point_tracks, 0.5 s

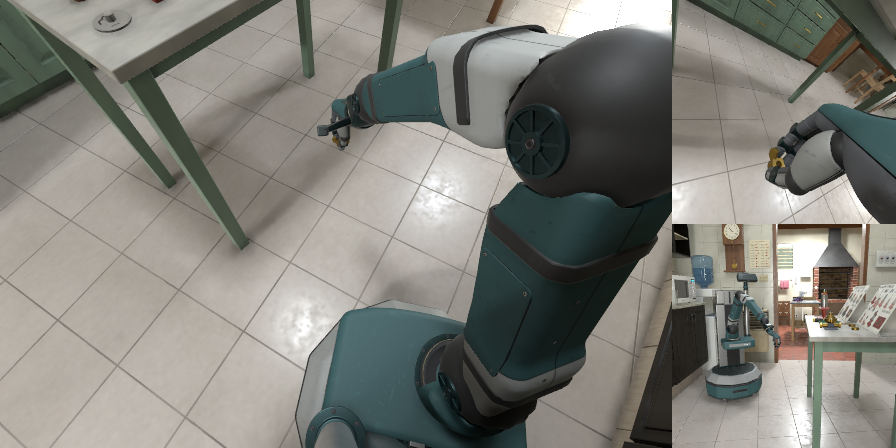R 11 -194 728, -7 48 87, -22 -86 46, 10, tips 16 33 124, 21 59 125, 4 57 125. Base. Head 12 62. Camera 1123, 0 -47 -88
0: (344.5, 96.3, 0.623)
1: (341.1, 144.3, 0.721)
2: (338.1, 134.8, 0.735)
3: (0.016, 0.033, 0.124)
4: (0.021, 0.059, 0.125)
5: (0.004, 0.057, 0.125)
base: (0.000, 0.000, 0.000)
head: (0.211, 1.081)

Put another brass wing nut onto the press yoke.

0: (345.2, 75.1, 0.581)
1: (340.9, 127.5, 0.681)
2: (338.8, 121.0, 0.691)
3: (0.016, 0.045, 0.120)
4: (0.020, 0.053, 0.123)
5: (0.004, 0.052, 0.123)
head: (0.212, 1.081)
